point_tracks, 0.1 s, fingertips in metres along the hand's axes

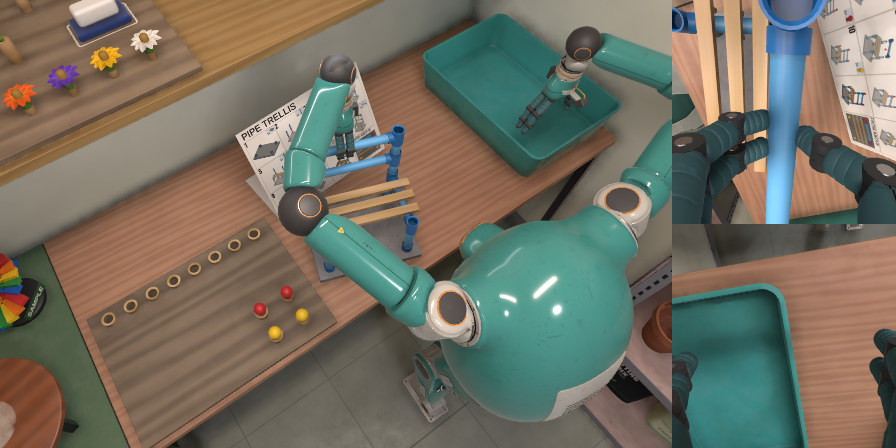R 553 -286 1276, 2 48 88, -88 42 -21, 126, tips 0 -75 146, 12 74 147, -12 74 147. L 13 -188 1174, 4 50 86, -26 -83 49, 15, tips 0 16 144, 12 -17 146, -12 -17 145. Base. Camera 2093, -3 -48 -88
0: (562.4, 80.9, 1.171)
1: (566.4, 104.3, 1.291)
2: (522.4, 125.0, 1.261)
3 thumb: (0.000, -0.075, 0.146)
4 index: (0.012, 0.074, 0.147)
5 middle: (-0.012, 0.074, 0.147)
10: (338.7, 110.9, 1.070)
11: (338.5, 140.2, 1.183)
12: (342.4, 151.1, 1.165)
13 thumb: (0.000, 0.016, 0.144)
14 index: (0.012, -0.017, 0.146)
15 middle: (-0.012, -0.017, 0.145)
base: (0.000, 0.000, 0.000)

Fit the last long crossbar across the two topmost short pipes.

0: (562.2, 80.6, 1.171)
1: (566.2, 104.0, 1.291)
2: (522.2, 124.7, 1.261)
10: (338.7, 111.6, 1.073)
11: (339.3, 143.2, 1.182)
12: (341.6, 149.5, 1.172)
13 thumb: (0.000, -0.004, 0.135)
14 index: (0.012, 0.001, 0.139)
15 middle: (-0.012, 0.000, 0.138)
